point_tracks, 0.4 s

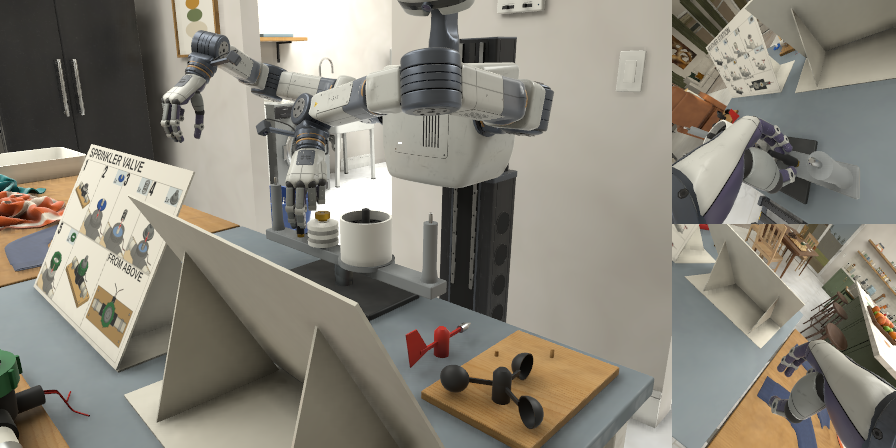R -347 -209 1288, 2 96 29, -61 25 -75, 37, tips 15 21 124, 24 73 125, 7 73 125, -10 40 66, -22 39 59. L -72 -10 1093, 1 96 29, 12 -29 95, 21, tips 15 -29 125, 23 -65 125, 6 -65 126, -10 -40 66, -21 -39 59. Camera 417, -3 -96 -29
0: (181.2, 80.8, 1.253)
1: (196.5, 132.2, 1.310)
2: (176.5, 135.2, 1.267)
3: (0.015, 0.021, 0.124)
4: (0.024, 0.073, 0.125)
5: (0.007, 0.073, 0.125)
6: (-0.010, 0.040, 0.066)
7: (-0.022, 0.039, 0.059)
10: (296.9, 158.2, 1.058)
11: (300.8, 215.2, 1.113)
12: (297.1, 221.1, 1.074)
13: (0.015, -0.029, 0.125)
14: (0.023, -0.065, 0.125)
15: (0.006, -0.065, 0.126)
16: (-0.010, -0.040, 0.066)
17: (-0.021, -0.039, 0.059)

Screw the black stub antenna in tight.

0: (181.3, 80.7, 1.253)
1: (196.6, 132.2, 1.309)
2: (176.6, 135.2, 1.266)
3: (0.014, 0.020, 0.124)
6: (-0.010, 0.041, 0.066)
7: (-0.021, 0.039, 0.059)
10: (296.9, 158.0, 1.058)
11: (300.9, 215.2, 1.111)
12: (298.3, 220.7, 1.074)
13: (0.015, -0.031, 0.125)
14: (0.023, -0.063, 0.125)
15: (0.006, -0.063, 0.126)
